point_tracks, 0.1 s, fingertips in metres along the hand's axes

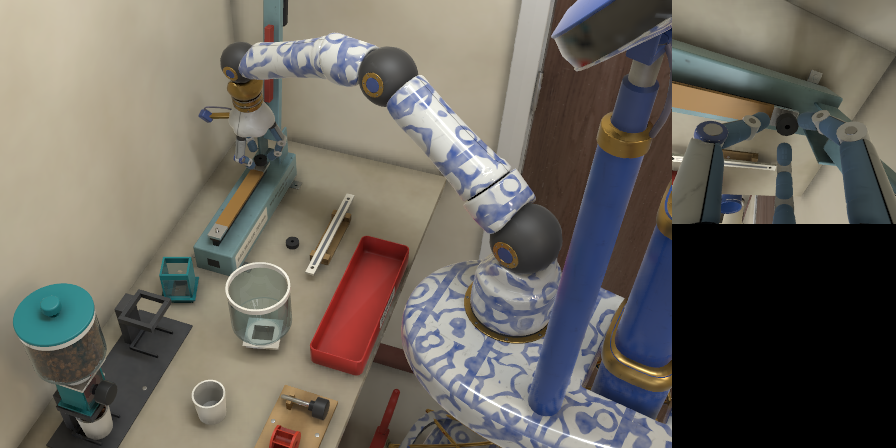R -161 -144 1728, 6 61 79, 53 -69 49, 36, tips 0 -26 146, 23 13 147, -22 13 146. Base. Camera 2022, -1 -71 -71
0: (249.4, 112.3, 1.633)
1: (249.5, 162.4, 1.714)
2: (265.0, 144.9, 1.742)
3 thumb: (0.000, -0.026, 0.146)
4 index: (0.023, 0.013, 0.147)
5 middle: (-0.022, 0.013, 0.146)
base: (0.000, 0.000, 0.000)

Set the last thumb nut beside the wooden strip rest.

0: (250.0, 112.3, 1.635)
1: (245.9, 159.2, 1.722)
2: (269.6, 148.3, 1.737)
4 index: (0.022, 0.013, 0.147)
